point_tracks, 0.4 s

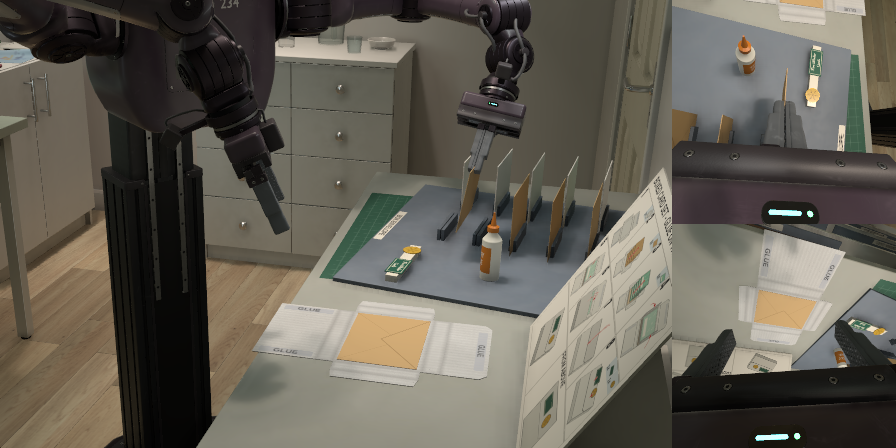R -80 -22 1169, 37 85 37, -11 -35 93, 110. L 240 -101 1493, -32 93 -20, -93 -27 25, 0. Base. Camera 600, 2 -93 -36
0: (238.7, 127.2, 1.125)
1: (278.3, 223.9, 1.109)
2: (273.6, 191.3, 1.230)
10: (494.4, 101.6, 1.516)
11: (468.9, 163.0, 1.495)
12: (480.2, 165.9, 1.491)
base: (0.000, 0.000, 0.000)

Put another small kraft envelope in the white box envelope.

0: (239.1, 127.6, 1.125)
1: (278.6, 224.4, 1.109)
2: (273.9, 191.6, 1.229)
10: (489.8, 116.1, 1.432)
11: (451.3, 174.9, 1.410)
12: (462.2, 180.7, 1.408)
